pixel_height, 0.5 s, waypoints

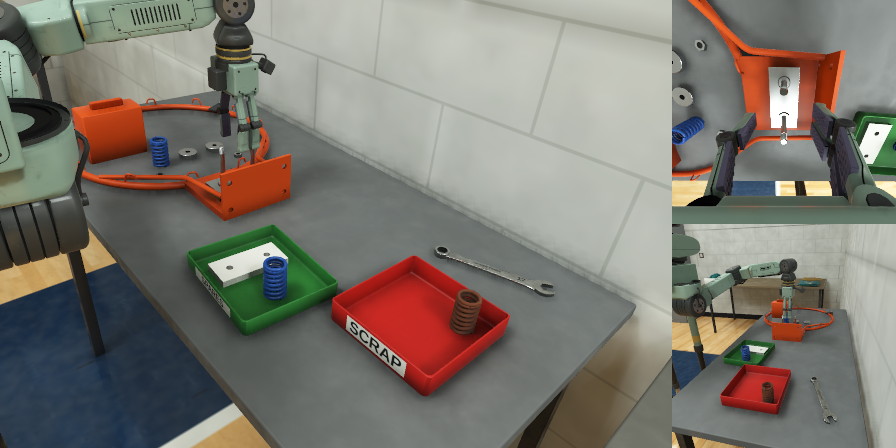R -167 402 932, 0 100 0, 67 0 -75, 70. Base. Camera 536, 4 54 84, 100 -7 0

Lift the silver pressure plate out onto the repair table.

R237174047500500499500 B500500500
